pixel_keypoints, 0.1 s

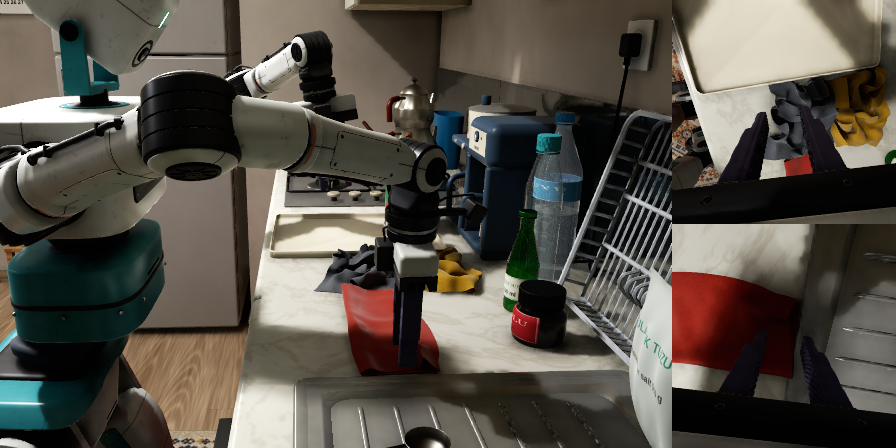R 95 169 847, -1 93 37, 6 37 -93, 42. L -2 -84 1227, 17 94 30, 98 -18 0, 39. Base. Camera 446, 0 -96 -29

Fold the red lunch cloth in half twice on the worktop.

R571580507563676506570715506 L488347500 B500500500
